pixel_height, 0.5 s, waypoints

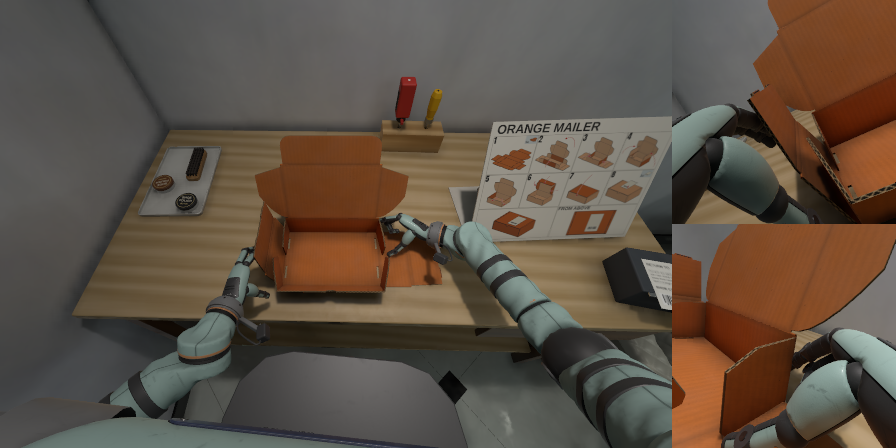R 119 629 376, -73 68 -7, -45 -40 80, 53, tips 24 -6 103, 13 81 106, 5 37 62. L -167 579 254, 30 81 51, 19 47 -86, 81, tips 12 11 103, 18 -89 104, 4 -89 105. Base. Head 5 52. Camera 654, -1 83 55, 100 1 0

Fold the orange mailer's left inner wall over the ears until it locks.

R381238018502499500485t481503500i502496501m500499500 L280259080497492507500t501499500i501503501m500500499 B500500500 E499499
